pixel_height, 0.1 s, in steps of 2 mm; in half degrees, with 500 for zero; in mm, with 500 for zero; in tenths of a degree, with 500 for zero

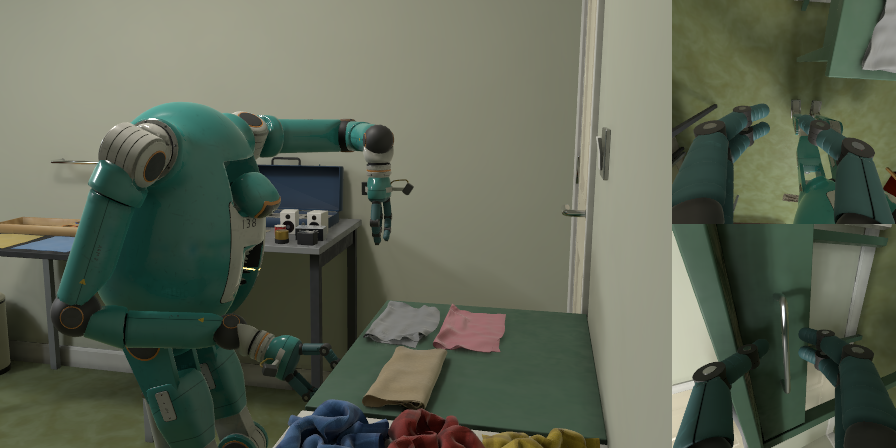R -3 550 1365, 90 35 -27, -34 94 9, 32, tips 0 -25 145, 12 24 147, -12 24 147. L 104 345 1782, 2 100 0, -27 0 -96, 32, tips 0 25 146, 12 -24 147, -12 -24 147. Base. Camera 1299, 0 17 98, 100 1 0

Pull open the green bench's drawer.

R342384372501499500496t500501500i500499500m500499500 L379235477t500500500i500500500m500500500 B500500500
